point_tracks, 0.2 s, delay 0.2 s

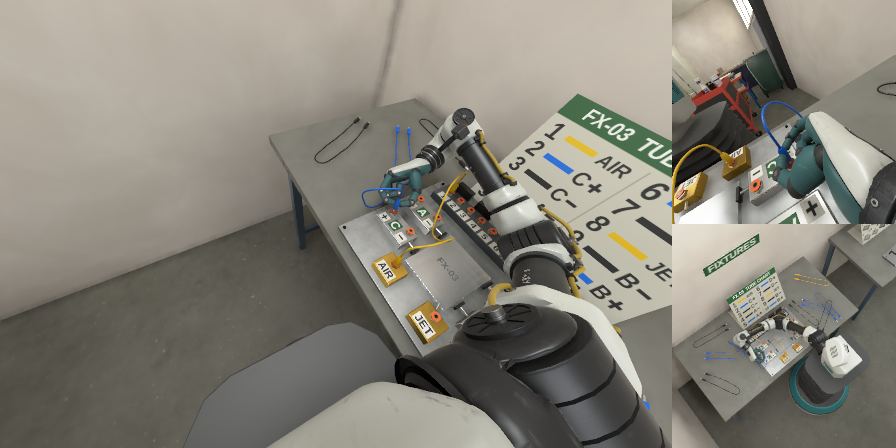R 145 -40 546, -20 98 -7, -98 -20 3, 2, tips 19 34 107, 19 57 108, 6 45 62, -10 43 56, -22 42 51. Base. Head -27 48. Camera 487, 7 -54 -84
0: (403.4, 159.7, 0.554)
1: (398.9, 207.7, 0.545)
2: (390.0, 205.9, 0.546)
3: (0.019, 0.034, 0.107)
4: (0.019, 0.057, 0.108)
5: (0.006, 0.045, 0.062)
6: (-0.010, 0.043, 0.056)
7: (-0.022, 0.042, 0.051)
base: (0.000, 0.000, 0.000)
head: (-0.469, 0.838)

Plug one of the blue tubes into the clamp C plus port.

0: (403.0, 161.1, 0.557)
1: (398.2, 208.8, 0.548)
2: (390.2, 207.1, 0.549)
3: (0.021, 0.050, 0.098)
4: (0.022, 0.042, 0.098)
6: (-0.011, 0.043, 0.055)
7: (-0.021, 0.042, 0.052)
